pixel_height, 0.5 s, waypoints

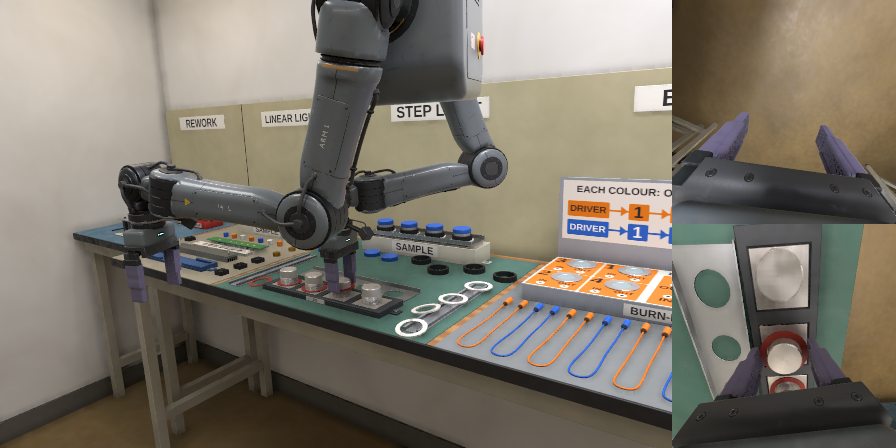R -11 405 1207, 1 100 0, -55 0 -83, 63. L -372 318 988, 0 100 0, -35 0 -94, 94. Base. Camera 450, -1 21 98, 100 6 0

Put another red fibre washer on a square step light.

R341288028500500500517 L156286132 B500500500
